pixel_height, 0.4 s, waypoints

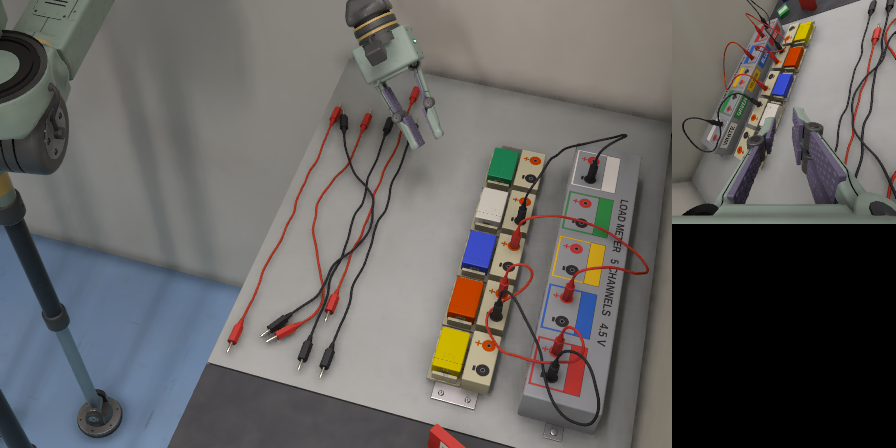R 120 963 975, 43 64 -64, -86 49 -9, 21. Base. Camera 1084, -1 77 64, 100 1 0

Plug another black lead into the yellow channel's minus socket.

R418112107545513519500 B500500500
